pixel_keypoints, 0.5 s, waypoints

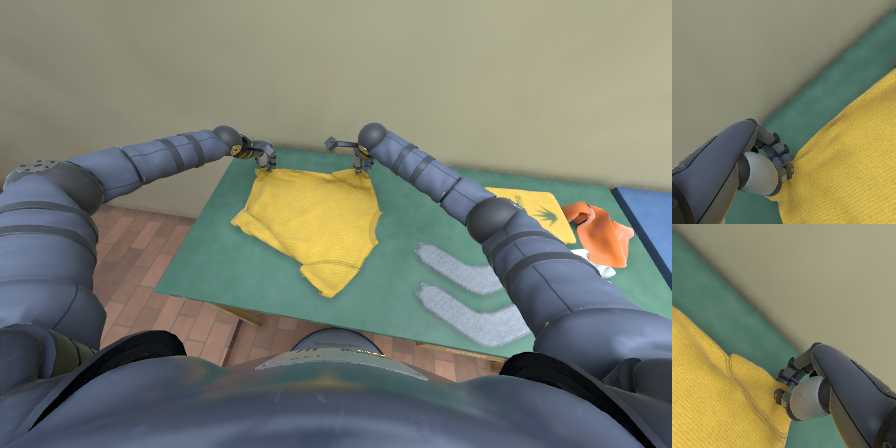R 73 -177 751, 0 56 83, 0 -83 56, 0, tips 16 43 122, 21 57 125, 4 56 124, -12 52 122, -27 54 109. L -231 -192 779, 1 51 86, -26 83 -49, 0, tips 17 -44 122, 21 -58 125, 4 -57 124, -12 -53 122, -28 -54 109. Base. Head 3 58. Camera 1409, 0 -53 -85

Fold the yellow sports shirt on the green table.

R522381435519433443519427444t501514494i499488495m500496499r500499500l500499500 L418377460428424465430418466t501487495i499512496m500503499r500500500l500500500 B500500500 E499500
